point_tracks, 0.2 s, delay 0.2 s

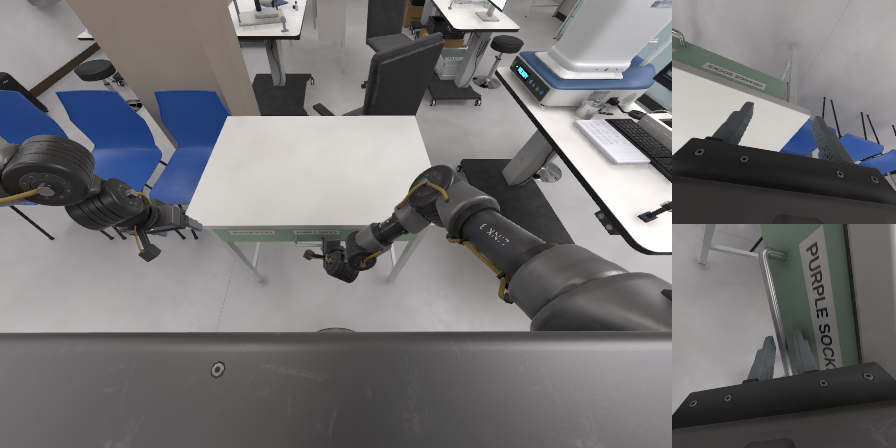R -44 75 819, -31 -22 93, -1 -97 -23, 25. L -412 15 594, -5 24 97, -98 15 -9, 80. Base. Camera 1431, 0 -53 -85
0: (332.6, 255.0, 0.708)
1: (323.0, 249.2, 0.824)
2: (322.7, 237.5, 0.813)
10: (144.7, 216.6, 0.478)
11: (159.7, 231.5, 0.589)
12: (199.2, 225.7, 0.599)
base: (0.000, 0.000, 0.000)

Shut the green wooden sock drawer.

0: (334.7, 257.5, 0.690)
1: (324.7, 252.7, 0.808)
2: (324.5, 237.6, 0.795)
10: (144.7, 216.6, 0.478)
11: (159.8, 231.5, 0.590)
12: (199.2, 225.7, 0.599)
